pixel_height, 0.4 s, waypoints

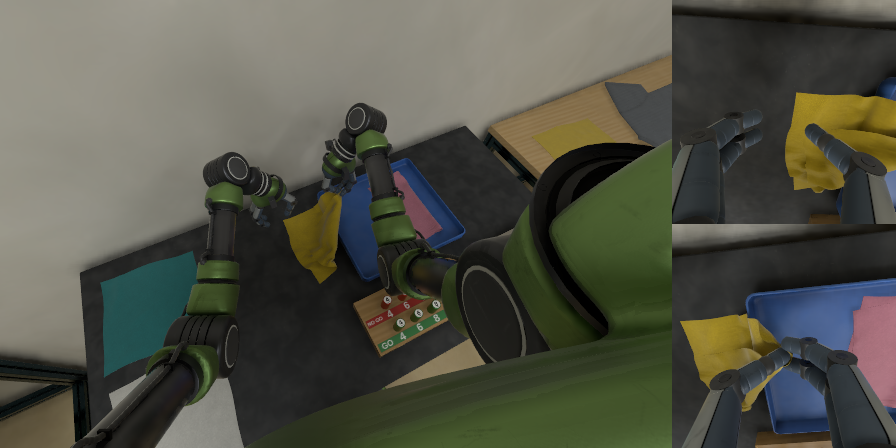R 9 730 536, 1 100 0, 90 -1 43, 0, tips 0 -2 140, 12 6 144, -12 5 143. L -167 741 457, 0 100 0, 91 0 41, 46, tips 0 32 145, 12 -32 146, -12 -31 147. Base. Camera 821, 0 86 50, 100 0 0

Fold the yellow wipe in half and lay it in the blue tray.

R338193073t500517489i500484492m500486493 L288216055500532501501t500501500i500500500m500499500 B500500500
